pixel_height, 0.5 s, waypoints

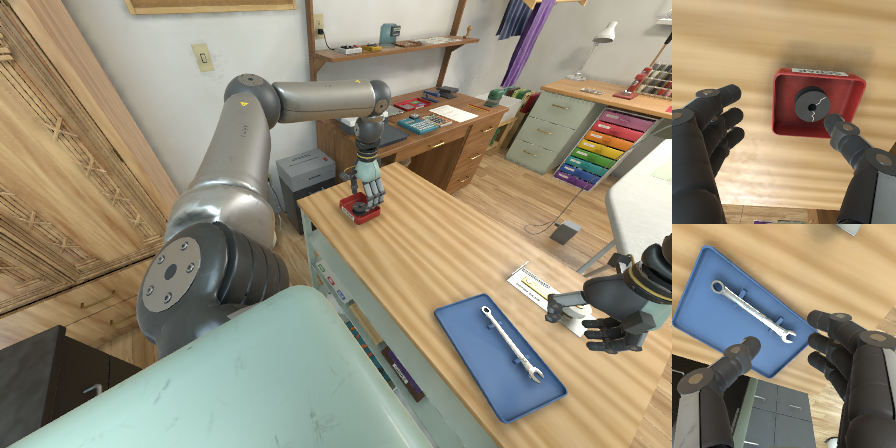R 461 455 175, -1 100 1, 87 1 -49, 45, tips 0 -32 145, 23 30 147, 0 31 147, -23 31 147. L 91 485 610, 2 100 0, -55 1 84, 79, tips 0 49 145, 23 -48 147, 0 -47 147, -23 -48 146. Base. Head 55 45. Camera 600, 0 71 71, 100 0 0

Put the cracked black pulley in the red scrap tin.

R573324145500500500501t500500500i500500500m500500500r500500500 L364196138499500500501t500501500i500499500m500499500r500499500 B500500500
